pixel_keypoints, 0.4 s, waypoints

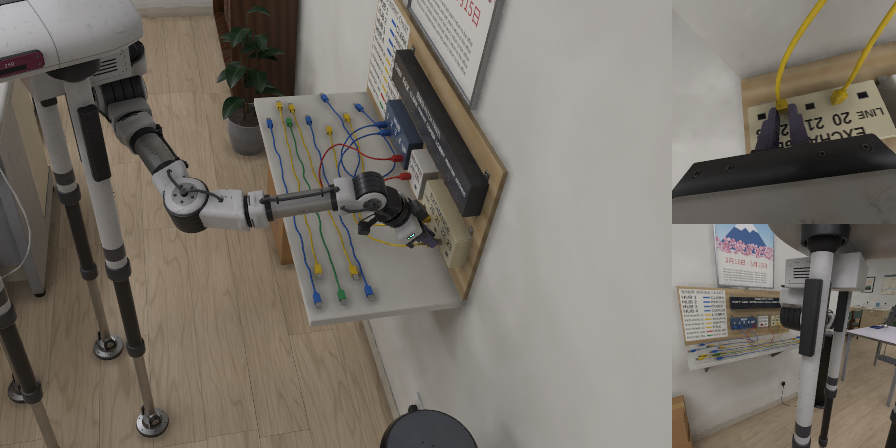R 207 32 1540, 63 43 65, -23 -69 68, 14. Base. Camera 1988, 8 -72 -69

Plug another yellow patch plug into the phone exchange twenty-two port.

R567485502599524505596515499 B500500500
